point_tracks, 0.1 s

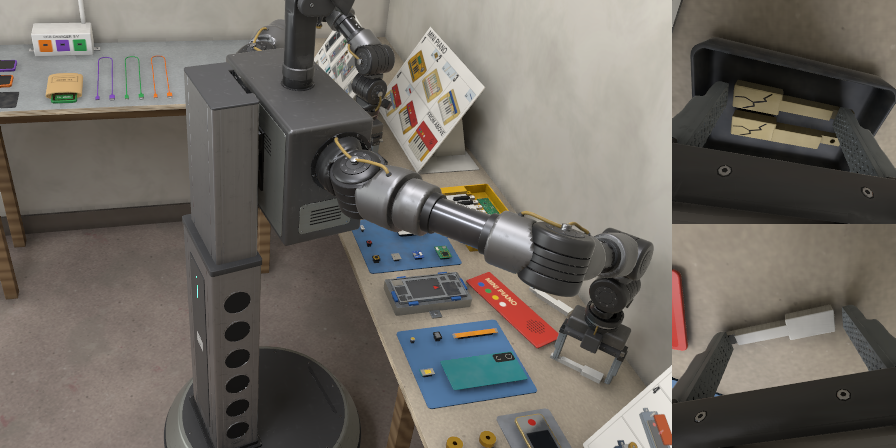R 504 286 1447, -8 80 60, 83 39 -41, 98. L 73 -201 2033, -8 80 60, 53 54 -65, 94. Base. Camera 1071, 8 -80 -60
0: (599.8, 321.1, 1.376)
1: (554.6, 350.0, 1.472)
2: (610.9, 377.1, 1.423)
10: (364.9, 115.4, 1.961)
11: (371.8, 162.4, 1.995)
12: (349.6, 143.3, 2.070)
base: (0.000, 0.000, 0.000)

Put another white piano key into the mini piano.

0: (599.4, 321.2, 1.376)
1: (557.7, 351.6, 1.469)
2: (606.7, 375.5, 1.426)
10: (364.9, 115.4, 1.961)
11: (371.7, 162.4, 1.995)
12: (349.6, 143.3, 2.070)
